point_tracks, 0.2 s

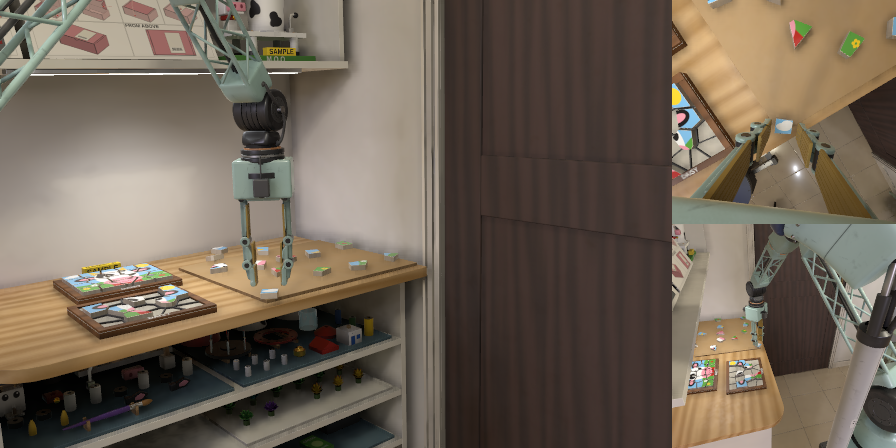R -141 103 1457, 3 98 18, 100 -3 -2, 50. Base. Camera 425, -3 -98 -18
0: (265.0, 215.8, 1.435)
1: (251.2, 272.3, 1.457)
2: (284.6, 271.4, 1.456)
base: (0.000, 0.000, 0.000)

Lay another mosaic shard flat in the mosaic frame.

0: (265.0, 222.3, 1.439)
1: (251.3, 278.6, 1.461)
2: (284.5, 277.7, 1.460)
